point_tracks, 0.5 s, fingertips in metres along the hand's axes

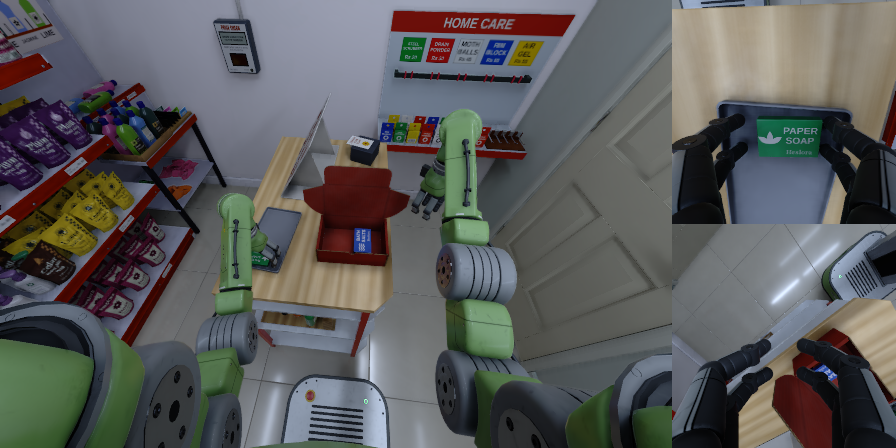R 272 -45 703, 1 62 78, -70 56 -43, 28, tips 19 -22 147, 18 22 146, -18 22 146, -18 -22 146. L -259 117 801, 0 62 78, -99 -13 10, 87, tips 19 52 147, 18 -52 147, -18 -51 147, -18 52 147. Base. Head 5 52. Camera 1582, 0 -62 -79
0: (439.0, 177.1, 0.609)
1: (429.7, 203.8, 0.713)
2: (421.2, 212.3, 0.692)
3 thumb: (0.019, -0.022, 0.147)
4 index: (0.018, 0.022, 0.146)
5 middle: (-0.018, 0.022, 0.146)
6 ring: (-0.018, -0.022, 0.146)
10: (249.4, 237.0, 0.707)
11: (244.6, 254.9, 0.806)
12: (274.6, 259.3, 0.795)
13 thumb: (0.019, 0.052, 0.147)
14 index: (0.018, -0.052, 0.147)
15 middle: (-0.018, -0.051, 0.147)
16 ring: (-0.018, 0.052, 0.147)
base: (0.000, 0.000, 0.000)
head: (0.079, 0.901)

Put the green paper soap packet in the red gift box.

0: (439.0, 177.1, 0.608)
1: (429.7, 203.8, 0.713)
2: (421.2, 212.4, 0.692)
3 thumb: (0.019, -0.021, 0.146)
4 index: (0.018, 0.023, 0.147)
5 middle: (-0.018, 0.023, 0.146)
6 ring: (-0.018, -0.021, 0.147)
10: (249.5, 237.0, 0.707)
11: (248.1, 255.3, 0.805)
12: (271.1, 258.7, 0.797)
13 thumb: (0.019, 0.039, 0.147)
14 index: (0.018, -0.039, 0.147)
15 middle: (-0.018, -0.039, 0.147)
16 ring: (-0.018, 0.039, 0.147)
